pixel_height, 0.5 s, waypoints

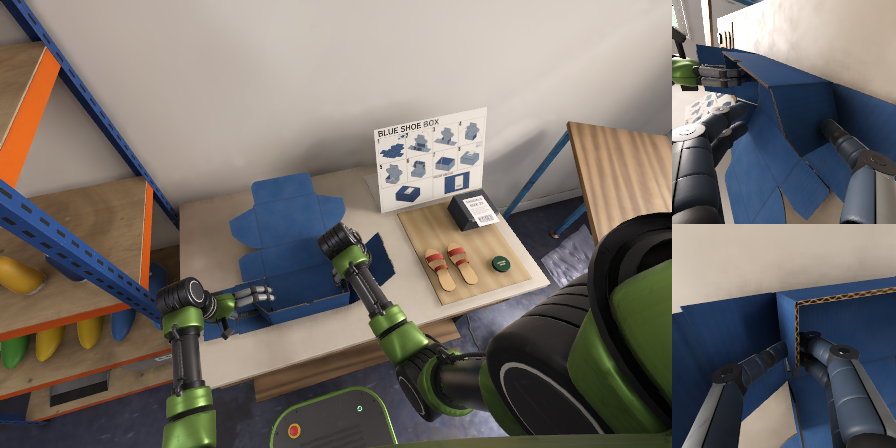R 31 870 381, -18 98 -6, -95 -19 -24, 0, tips 0 -2 141, 12 11 146, -12 10 146. L -208 842 300, 75 58 31, -54 81 -23, 81, tips 0 50 146, 12 -48 147, -12 -48 147. Base. Head -16 56. Camera 928, 0 83 56, 100 0 0

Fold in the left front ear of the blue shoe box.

R346282046499501499500t500516491i500479491m500479491 L280297084499500502499t500499500i500500500m500500500 B500500500 E500500
